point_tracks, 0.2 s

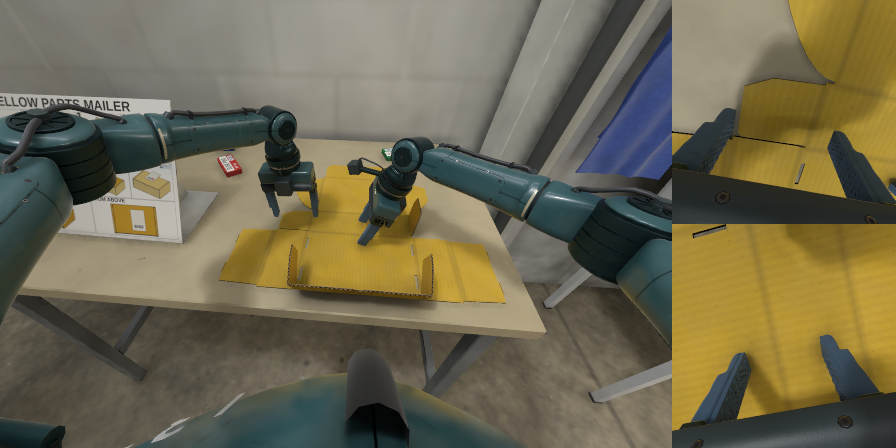R 65 11 624, -36 65 67, 9 -69 72, 64. L -96 -31 640, 7 73 68, 99 1 -12, 85. Base. Head 6 44. Camera 458, 0 -72 -69
0: (388.1, 189.9, 0.544)
1: (362.6, 241.1, 0.594)
2: (363.2, 215.5, 0.655)
10: (284.5, 166.0, 0.558)
11: (316.3, 210.0, 0.634)
12: (273.4, 209.6, 0.646)
base: (0.000, 0.000, 0.000)
head: (0.104, 0.768)

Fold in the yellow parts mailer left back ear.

0: (386.9, 194.9, 0.552)
1: (362.1, 244.9, 0.603)
2: (362.9, 219.3, 0.664)
10: (284.7, 166.2, 0.560)
11: (316.3, 210.0, 0.636)
12: (273.5, 209.6, 0.649)
